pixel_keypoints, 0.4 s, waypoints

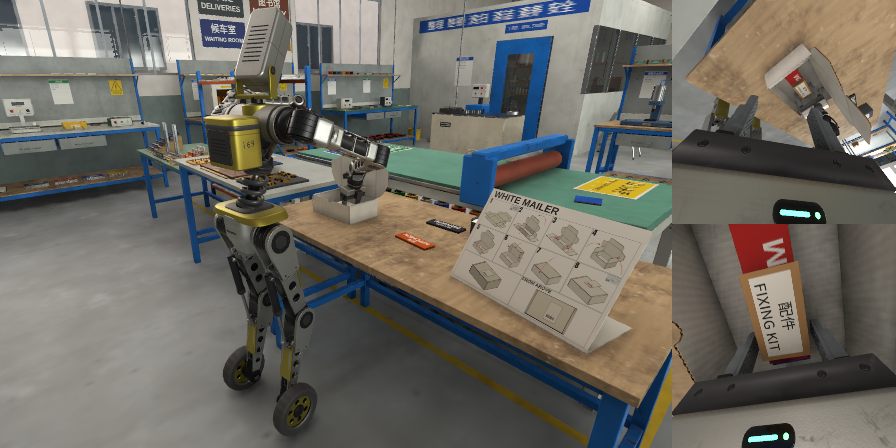R 63 -64 1738, -14 85 51, 76 -23 61, 70. L -128 -390 1839, 29 96 1, 93 -28 -23, 69. Base. Camera 576, -1 -94 -35

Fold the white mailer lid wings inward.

R518414479505453481521448481 L465343499480374499464383499 B500500500
